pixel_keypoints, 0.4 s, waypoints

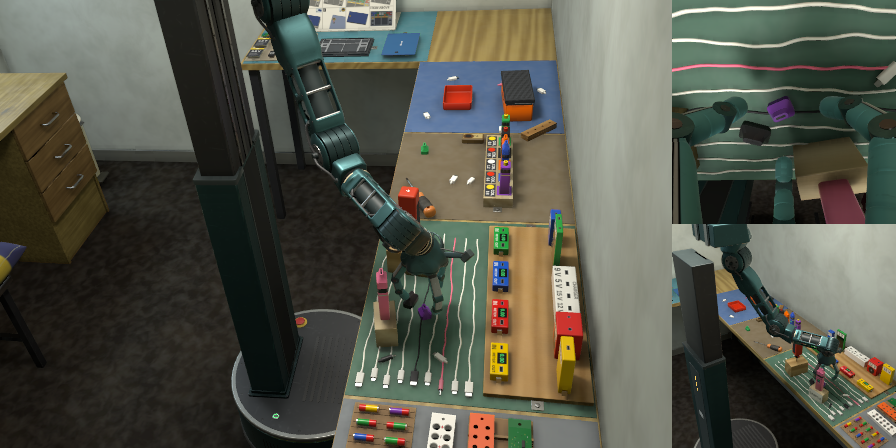R 200 158 1539, 12 79 60, -66 52 -54, 75, tips 0 -46 152, 40 23 153, -40 23 153. Base. Camera 1148, -10 -79 -61

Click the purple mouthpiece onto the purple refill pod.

R585546503600591501574623505t500501500i499499499m501499500 B500500500
